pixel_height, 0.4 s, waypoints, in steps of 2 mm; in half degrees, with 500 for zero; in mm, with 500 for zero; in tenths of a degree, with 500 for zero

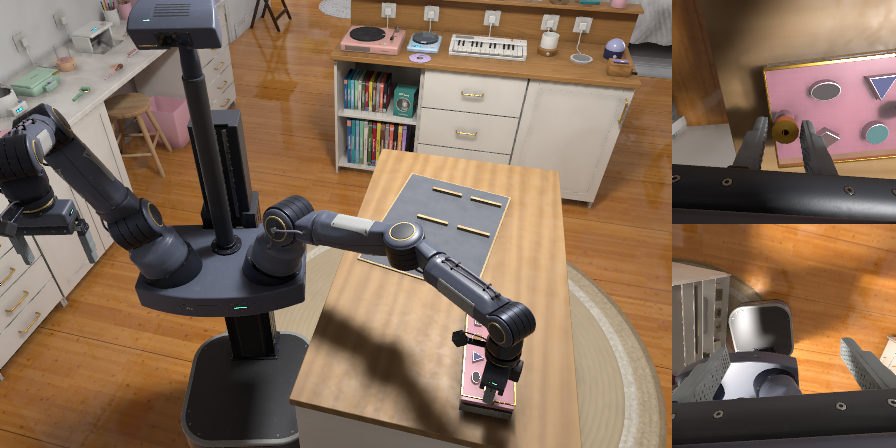R -534 699 738, 0 100 0, -100 0 -2, 110. L 317 1023 648, 0 100 0, 42 0 91, 32. Base. Camera 1983, -1 65 76, 100 1 0

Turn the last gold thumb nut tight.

R059256642500500500500 L489388481500466500500 B500500500
